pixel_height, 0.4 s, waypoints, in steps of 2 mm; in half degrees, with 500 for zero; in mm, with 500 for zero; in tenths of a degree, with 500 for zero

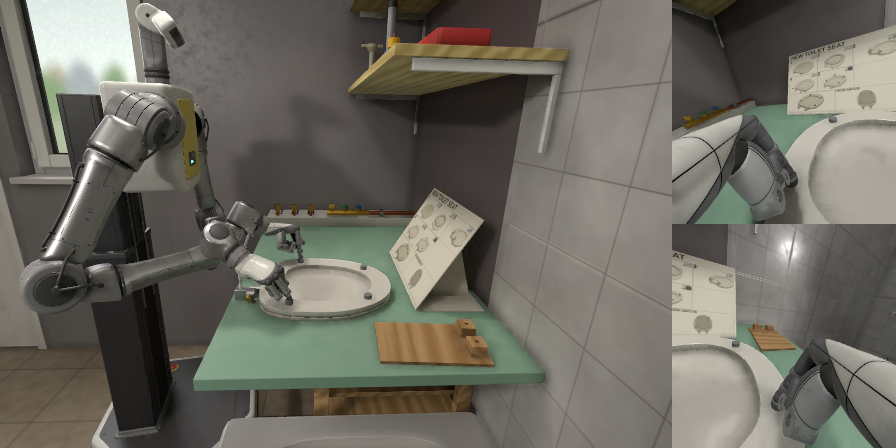R -119 447 795, 47 87 17, 72 -26 -65, 0, tips 22 47 87, 19 51 134, 7 47 81, -10 44 72. L -116 446 1072, 46 87 -18, -73 25 -63, 0, tips 22 -48 87, 19 -52 134, 7 -47 81, -11 -43 71. Base. Camera 1281, 1 30 95, 100 -2 0

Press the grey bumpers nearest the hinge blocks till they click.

R288278440499500503500t501500500i500502501m500500500r500500500 L300241441500500503500t500500501i500501500m500501501r500500500 B500500500
